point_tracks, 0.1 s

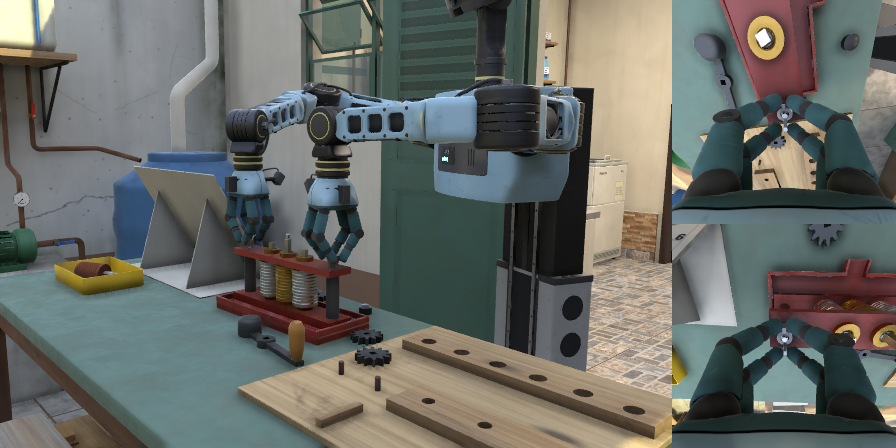R -178 23 1271, 0 99 15, 71 11 -70, 2, tips 19 -9 129, 19 10 130, -19 10 131, -19 -8 130. L -7 51 1091, -1 99 15, 87 -7 50, 3, tips 18 10 130, 19 -10 130, -19 -9 131, -19 11 131. Base. Camera 363, 0 -99 -15
0: (247.2, 175.5, 1.254)
1: (245.0, 233.5, 1.279)
2: (251.6, 234.8, 1.264)
3: (0.019, -0.009, 0.129)
4: (0.019, 0.010, 0.130)
5: (-0.019, 0.010, 0.131)
6: (-0.019, -0.008, 0.130)
10: (331.6, 184.0, 1.073)
11: (337.0, 251.6, 1.097)
12: (325.5, 252.8, 1.085)
13: (0.018, 0.010, 0.130)
14: (0.019, -0.010, 0.130)
15: (-0.019, -0.009, 0.131)
16: (-0.019, 0.011, 0.131)
base: (0.000, 0.000, 0.000)

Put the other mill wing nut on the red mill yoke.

0: (247.2, 175.9, 1.253)
1: (247.7, 233.7, 1.281)
2: (248.6, 235.4, 1.261)
3: (0.019, -0.007, 0.129)
4: (0.019, 0.009, 0.130)
5: (-0.019, 0.008, 0.129)
10: (331.2, 184.3, 1.073)
11: (337.5, 252.6, 1.090)
12: (325.1, 252.5, 1.091)
14: (0.019, -0.008, 0.129)
15: (-0.019, -0.010, 0.130)
16: (-0.019, 0.009, 0.130)
